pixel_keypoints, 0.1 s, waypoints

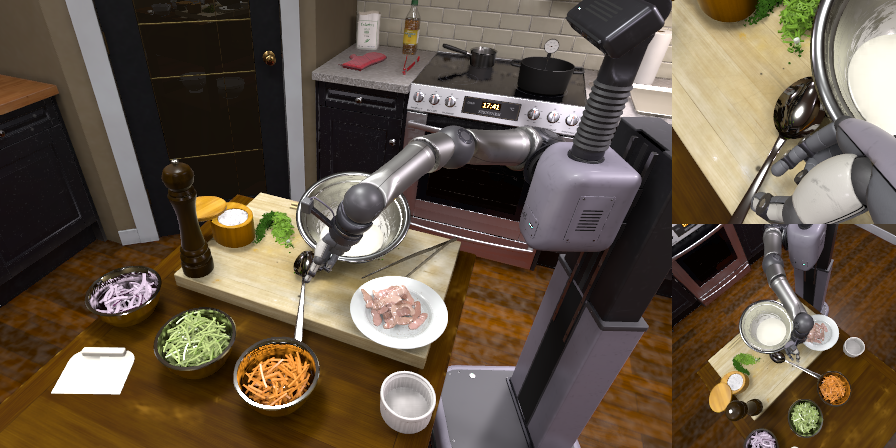R -52 103 882, -51 86 5, 1 -5 100, 10, tips 13 23 104, 13 56 105, 5 36 62, -8 34 55. Camera 1613, 1 -81 -59

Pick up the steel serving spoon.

R513510497472579501475579493t500500500i499500500m500500500r500500500
